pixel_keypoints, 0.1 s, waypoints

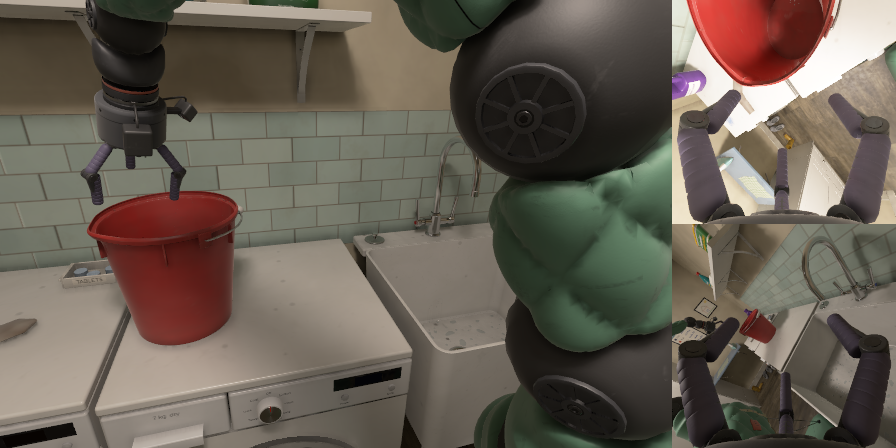R 637 -141 814, -89 -12 44, 45 -12 88, 102. L -308 -54 565, -29 75 60, 96 24 16, 102. Camera 1393, 2 -92 -39

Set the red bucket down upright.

R853408500 L317341447360469454274437453
